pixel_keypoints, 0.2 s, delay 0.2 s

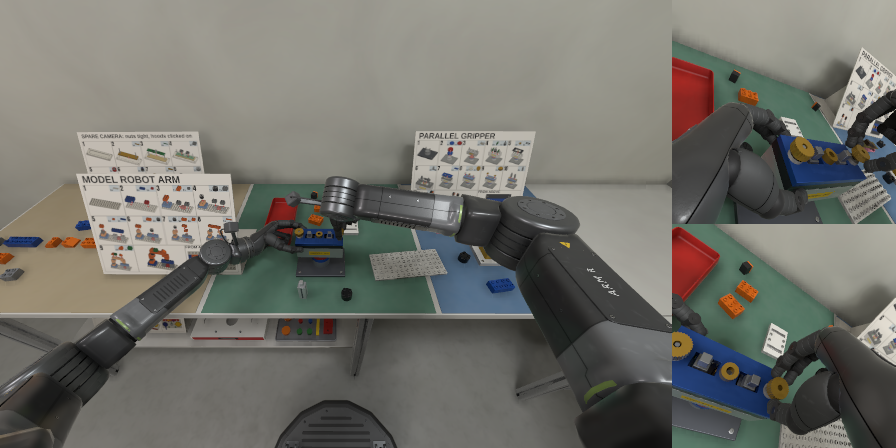R 11 18 657, 1 71 71, 15 -70 70, 22, tips 14 27 124, 25 63 126, 6 64 125, -10 40 63, -21 39 57. L -103 44 686, 94 25 24, -1 71 -70, 56, tips 15 -12 124, 24 -83 125, 7 -82 125, -10 -40 66, -21 -39 60. Base. Head 0 45. Camera 1471, 0 -71 -71

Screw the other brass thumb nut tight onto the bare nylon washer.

R503457498504512510502503488t502517496i498490497m500493498r500500499l500500499 L421506500462533509465510492t501487499i499504500m499504499r500500497l501500497 B500500500 E500500
